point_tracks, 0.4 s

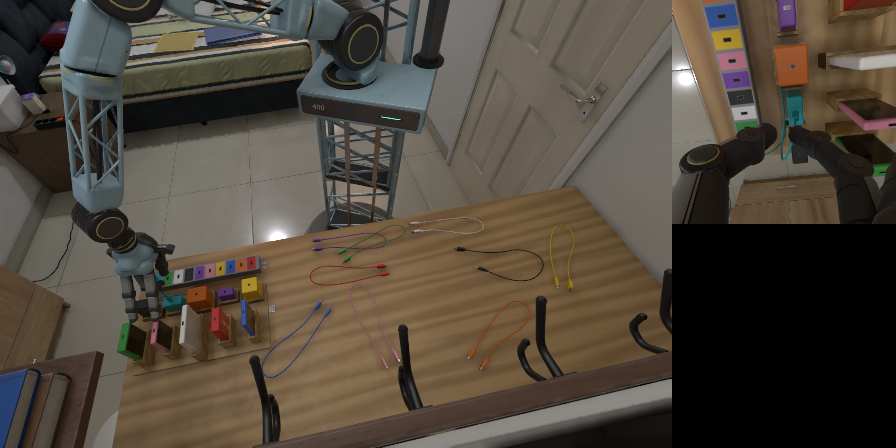R -510 154 933, 4 59 80, 3 80 -59, 12, tips 0 -20 176, 30 125 157, 0 15 178, -30 124 157. Camera 1016, -4 -58 -81
0: (137.5, 254.8, 0.836)
1: (161.2, 271.2, 0.942)
2: (158.0, 281.0, 0.923)
3: (0.000, -0.020, 0.176)
4: (0.030, 0.125, 0.157)
5: (0.000, 0.015, 0.178)
6: (-0.030, 0.124, 0.157)

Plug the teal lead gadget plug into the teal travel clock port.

0: (136.7, 254.4, 0.847)
1: (164.3, 272.0, 0.950)
2: (155.7, 281.8, 0.931)
5: (0.000, 0.018, 0.178)
